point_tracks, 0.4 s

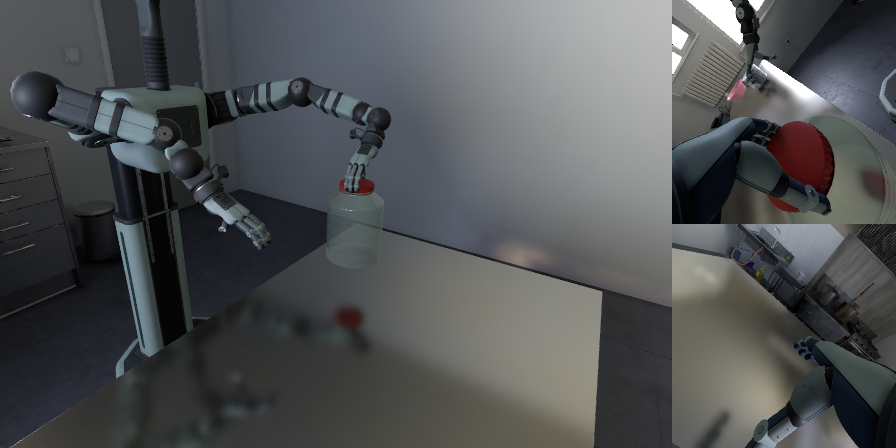R -203 35 906, 13 85 51, 83 19 -52, 81, tips 13 -31 89, 18 110 89, 3 110 91, -11 111 88. L 61 -117 1193, -4 92 40, 50 -33 80, 81, tips 20 15 101, 18 -96 101, 2 -94 103, -12 -91 102. Camera 1410, 3 -91 -40
0: (229.6, 190.9, 0.845)
1: (228.1, 234.1, 0.932)
2: (260.5, 243.4, 0.880)
3: (0.013, -0.031, 0.089)
4: (0.018, 0.110, 0.089)
5: (0.003, 0.110, 0.091)
6: (-0.011, 0.111, 0.088)
10: (358.3, 142.4, 1.145)
11: (363.4, 179.0, 1.233)
12: (347.7, 187.4, 1.153)
13: (0.020, 0.015, 0.101)
14: (0.018, -0.096, 0.101)
15: (0.002, -0.094, 0.103)
16: (-0.012, -0.091, 0.102)

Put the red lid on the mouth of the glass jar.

0: (235.8, 195.0, 0.919)
1: (257.5, 221.2, 1.031)
2: (281.0, 228.5, 0.960)
10: (358.3, 138.8, 1.137)
11: (356.8, 174.7, 1.231)
12: (354.8, 185.3, 1.140)
13: (0.019, 0.021, 0.098)
14: (0.018, -0.100, 0.098)
15: (0.002, -0.097, 0.100)
16: (-0.012, -0.095, 0.100)
